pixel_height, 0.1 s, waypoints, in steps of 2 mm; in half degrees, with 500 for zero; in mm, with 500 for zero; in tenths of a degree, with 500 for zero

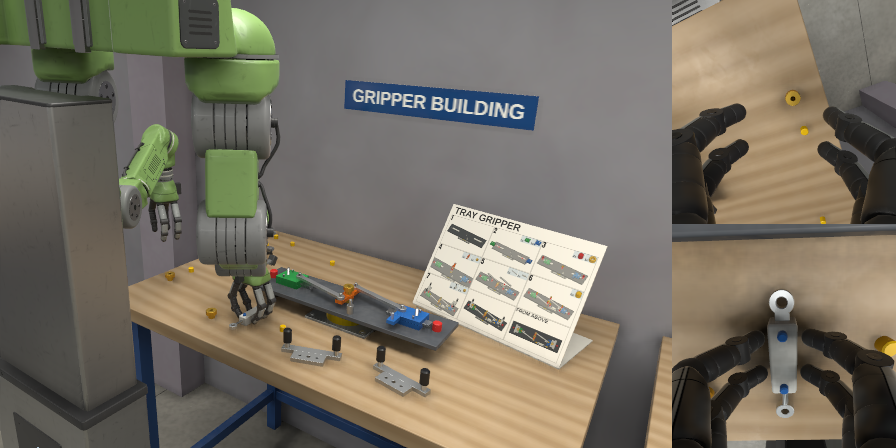R -188 664 1238, 0 100 0, 84 0 -55, 31, tips 18 -24 146, 18 23 147, -18 23 147, -18 -24 146. L -459 524 1440, 0 100 0, -56 0 83, 66, tips 18 41 147, 18 -41 147, -18 -41 147, -18 41 147. Base. Camera 1534, 1 32 95, 100 -4 0

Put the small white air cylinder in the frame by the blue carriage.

R251312435499501500475t500509498i500486497m500485497r500513497 L165230505500500500501t500500500i500499500m500500500r500500500 B500500500
